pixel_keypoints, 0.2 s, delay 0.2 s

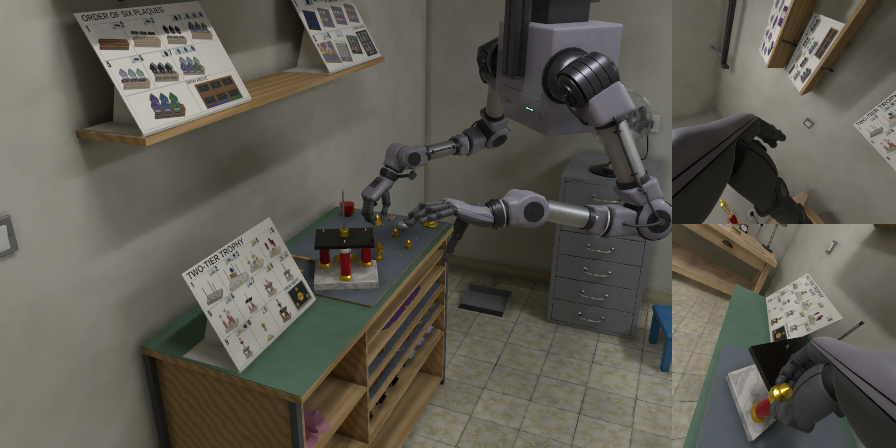R 136 -15 2033, 5 92 38, -85 24 -47, 19, tips 15 31 124, 22 65 125, 5 63 125, -12 42 56, -28 40 51. L 199 31 1340, -70 70 9, 70 68 20, 96, tips 15 12 123, 26 -105 124, 5 -106 125, -16 -106 122, -40 -102 103. Base. Camera 975, -4 -92 -38

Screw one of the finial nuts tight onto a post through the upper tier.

R539440499543490498537494501t503526490i499485495m500487494r500500500l500500500 L630461499608547499572493499 B525596441
